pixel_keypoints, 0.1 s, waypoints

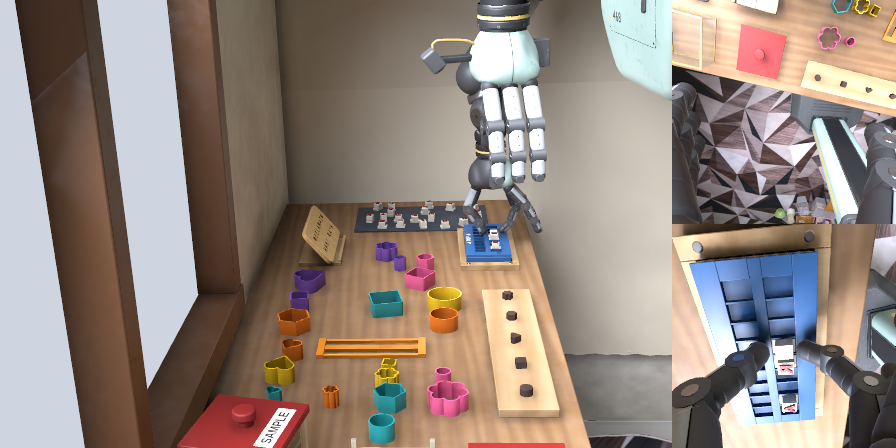R 318 5 1979, 8 95 32, 99 -5 -12, 21, tips 0 -21 145, 23 87 140, 0 18 146, -23 87 140. L 198 -86 1164, 5 94 33, -8 -33 94, 126, tips 0 76 145, 23 -74 147, 0 -74 147, -23 -74 147. Base. Camera 726, -5 -94 -33

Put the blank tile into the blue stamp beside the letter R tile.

R653415500644501500667499499t500499500i500503498m500500500r500504498 L666241500651369500680416500 B500500500
